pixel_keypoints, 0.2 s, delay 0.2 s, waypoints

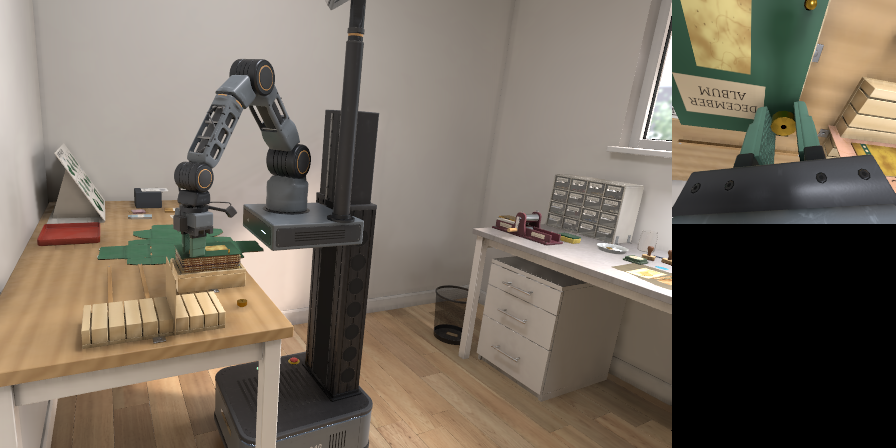R -365 66 1124, -8 97 23, 74 21 -63, 24. Base. Camera 460, 8 -97 -23

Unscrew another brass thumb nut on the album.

R358470500353534504363541497
